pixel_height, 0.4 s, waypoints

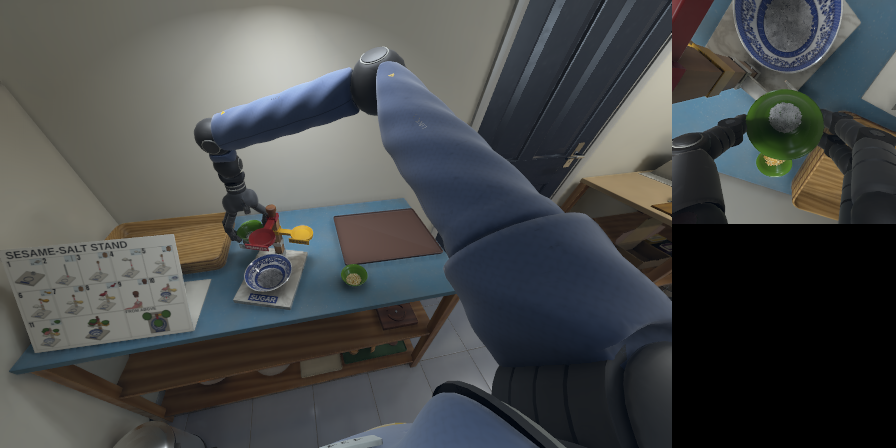R -317 556 621, 1 100 1, -86 1 -51, 80, tips 0 -55 177, 15 48 178, -15 48 178. Base. Head -22 40. Camera 702, 0 65 76, 100 0 0

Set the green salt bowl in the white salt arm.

R251232131500500498486t500509499i500491499m500492499 B500500500
